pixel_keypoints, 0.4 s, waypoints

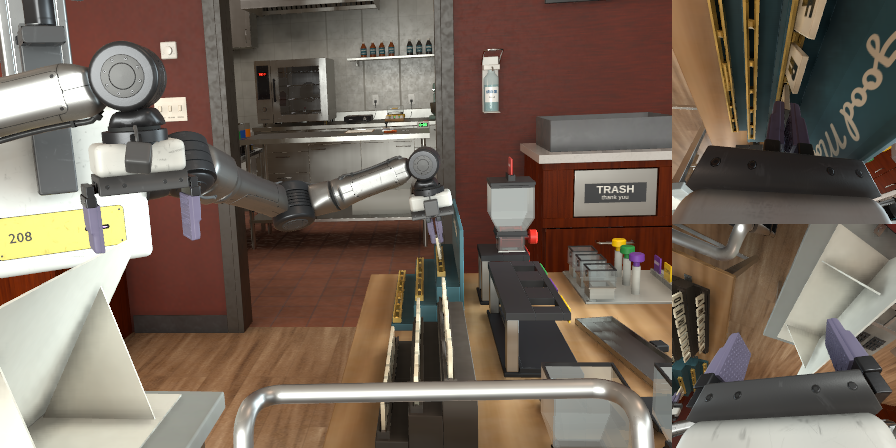R -215 11 777, 5 98 19, -88 13 -45, 94. L 234 29 1599, 19 97 17, 97 -16 -16, 5. Base. Camera 508, -5 -98 -19

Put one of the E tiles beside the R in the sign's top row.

L590449501603523502596524501 B500500500
